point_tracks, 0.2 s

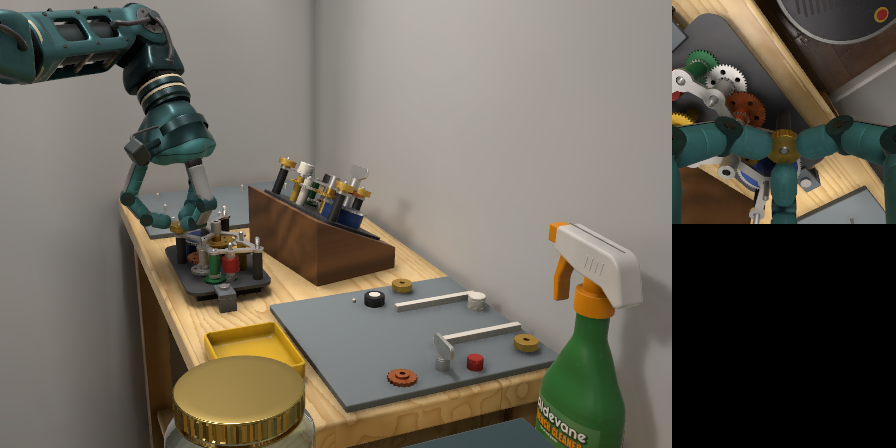R -199 4 952, -1 94 33, -71 -24 66, 19, tips 0 -18 136, 16 9 136, -15 9 136. Base. Camera 379, 1 -95 -32
0: (172.6, 133.9, 0.912)
1: (187.8, 230.2, 0.939)
2: (170.1, 222.9, 0.965)
3: (0.000, -0.018, 0.136)
4: (0.016, 0.009, 0.136)
5: (-0.015, 0.009, 0.136)
base: (0.000, 0.000, 0.000)

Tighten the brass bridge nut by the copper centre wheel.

0: (172.2, 133.0, 0.913)
1: (182.6, 228.4, 0.942)
2: (175.1, 223.3, 0.961)
3: (0.000, -0.019, 0.136)
4: (0.015, 0.009, 0.136)
5: (-0.014, 0.009, 0.136)
